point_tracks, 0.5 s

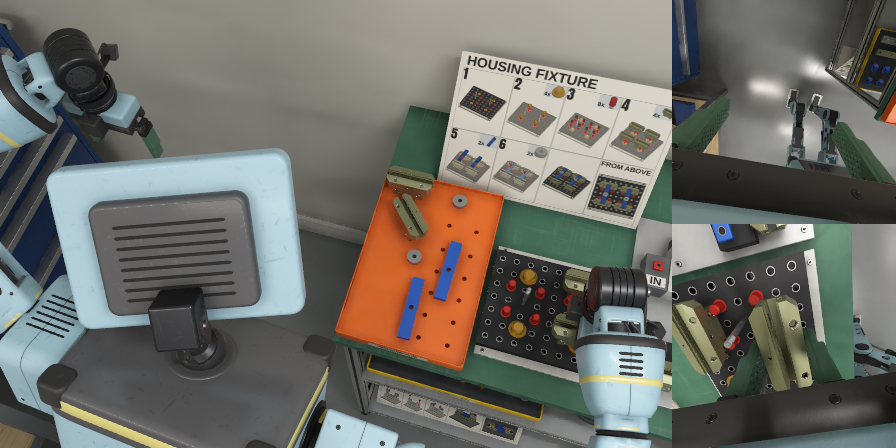R 437 191 1191, 8 45 89, -31 86 -40, 41. L -361 -141 1152, 8 45 89, 93 28 -22, 110. Base. Camera 1294, -8 -45 -89
0: (599.7, 308.2, 1.084)
1: (583.9, 315.0, 1.203)
2: (578.5, 346.7, 1.179)
10: (96.9, 97.7, 1.045)
11: (157.9, 150.1, 1.137)
12: (92.4, 131.3, 1.166)
base: (0.000, 0.000, 0.000)

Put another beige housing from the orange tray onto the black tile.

0: (602.2, 312.4, 1.102)
1: (585.1, 328.7, 1.213)
2: (583.3, 339.4, 1.205)
10: (96.8, 97.7, 1.045)
11: (157.7, 150.2, 1.137)
12: (92.2, 131.4, 1.166)
